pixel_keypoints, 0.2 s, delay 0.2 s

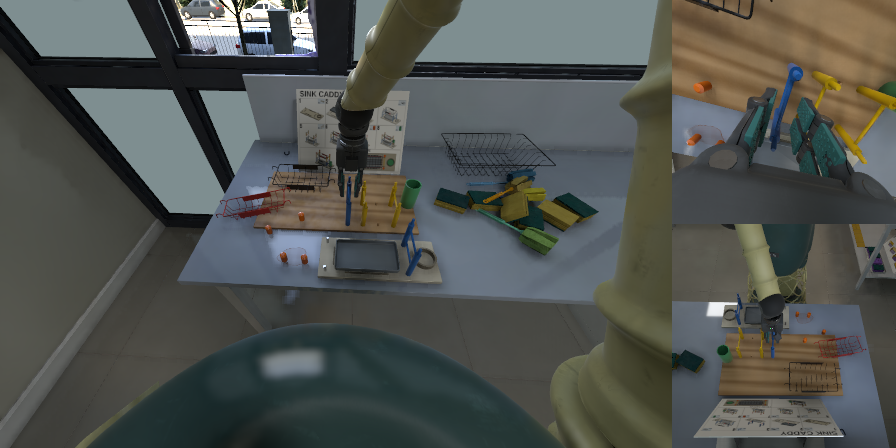R 41 -111 683, 0 65 76, 100 4 -3, 30. Camera 574, 0 -65 -76

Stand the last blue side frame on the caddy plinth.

R514406537504454532520455532
